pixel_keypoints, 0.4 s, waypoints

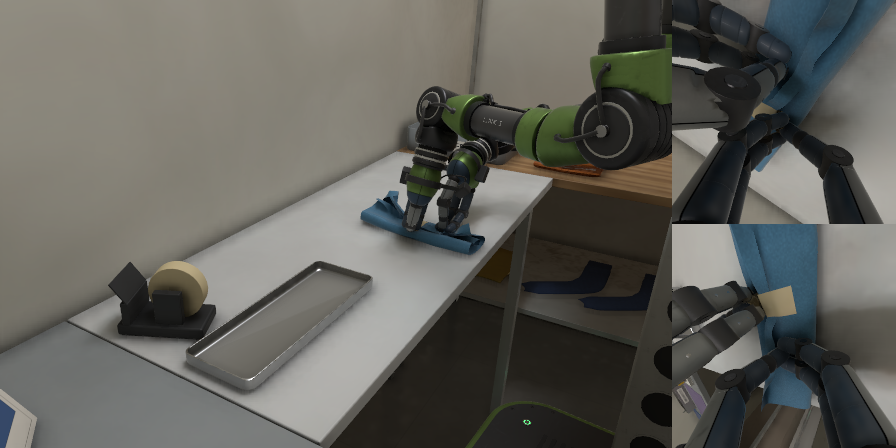R 214 2 1120, -35 93 -3, 55 24 80, 0, tips 0 -3 145, 12 2 145, -12 1 146. L 149 -1 1119, -9 67 74, -30 69 -66, 0, tips 0 4 145, 12 -4 146, -12 -3 147. Base. Camera 470, 1 -92 -39

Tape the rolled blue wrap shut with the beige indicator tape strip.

R628417501605499500609503500t500509496i500494497m500493497 L586434501573505500575495500t500489494i500509496m500510495 B500500500
